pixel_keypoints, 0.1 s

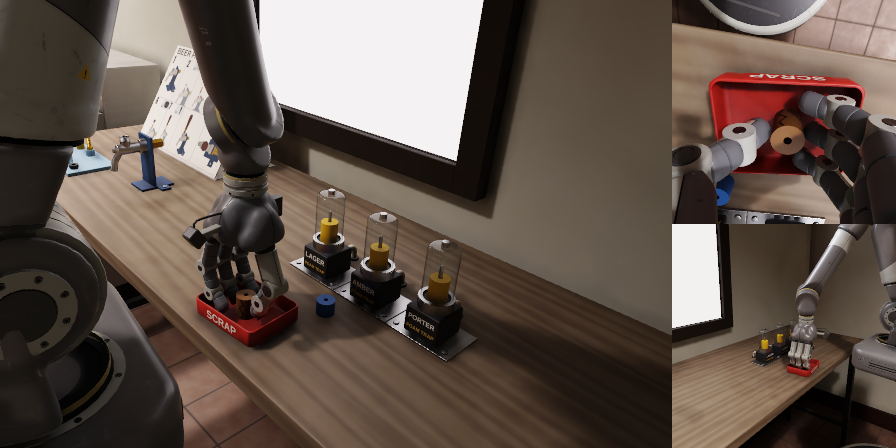R -134 112 788, -6 90 43, -76 -32 56, 31, tips 0 -25 176, 30 21 177, 0 29 179, -30 20 177. Camera 485, 6 -90 -43

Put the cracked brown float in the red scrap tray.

R410503500424621496398597503t500493500i500509501m500502499r500508501
